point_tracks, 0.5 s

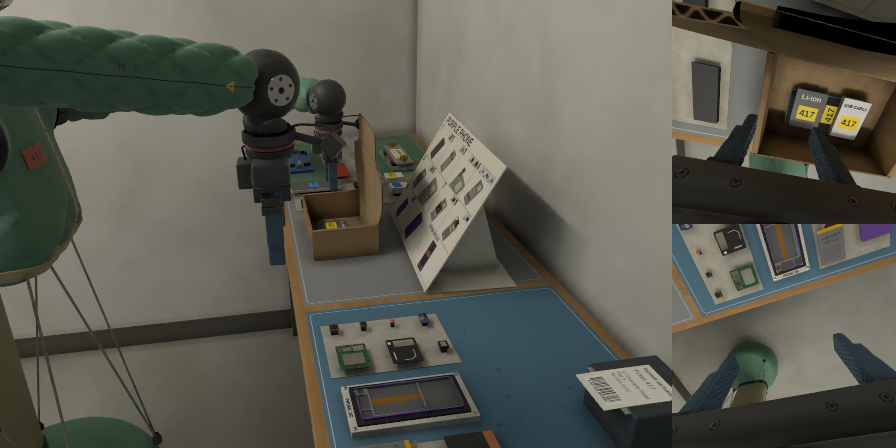R -81 17 847, 4 91 41, 8 41 -91, 110. L -12 -109 1533, 4 91 41, 13 40 -91, 61. Base. Camera 650, -4 -91 -41
0: (269.5, 152.1, 0.797)
1: (277.0, 216.2, 0.906)
2: (276.1, 256.5, 0.788)
10: (328.2, 133.2, 1.484)
11: (332.4, 185.2, 1.496)
12: (328.4, 174.3, 1.570)
base: (0.000, 0.000, 0.000)

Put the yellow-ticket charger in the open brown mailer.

0: (269.5, 152.4, 0.797)
1: (277.0, 216.6, 0.905)
2: (276.1, 256.9, 0.787)
10: (324.1, 121.1, 1.601)
11: (328.0, 169.6, 1.612)
12: (324.3, 159.7, 1.688)
